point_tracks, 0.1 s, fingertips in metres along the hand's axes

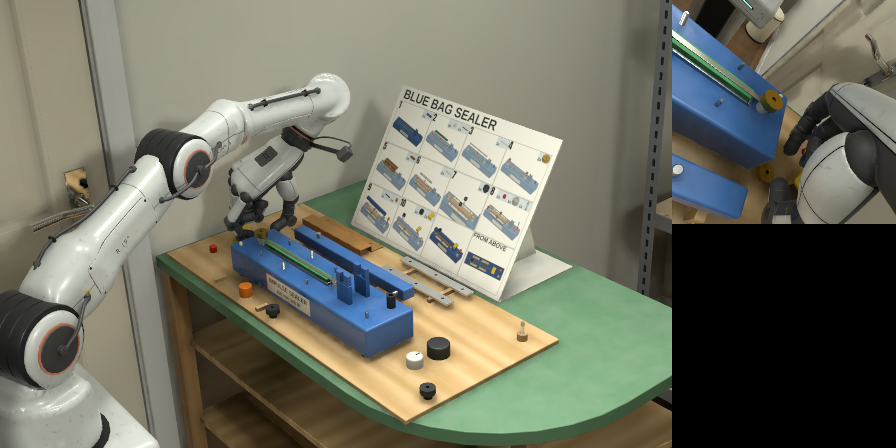R -143 23 2047, -6 83 55, -87 23 -44, 18, tips 24 39 155, 24 94 157, 9 62 105, -14 57 94, -30 56 85. Base. Camera 960, -5 -90 -44
0: (262.0, 182.1, 1.981)
1: (269.7, 232.8, 2.056)
2: (252.2, 237.4, 2.039)
3 thumb: (0.024, 0.039, 0.155)
4 index: (0.024, 0.094, 0.157)
5 middle: (0.009, 0.062, 0.105)
6 ring: (-0.014, 0.057, 0.094)
7 little: (-0.030, 0.056, 0.085)
base: (0.000, 0.000, 0.000)

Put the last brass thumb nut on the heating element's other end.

0: (262.1, 182.1, 1.980)
1: (269.9, 232.4, 2.056)
2: (252.6, 237.1, 2.040)
5 middle: (0.009, 0.062, 0.106)
6 ring: (-0.015, 0.058, 0.093)
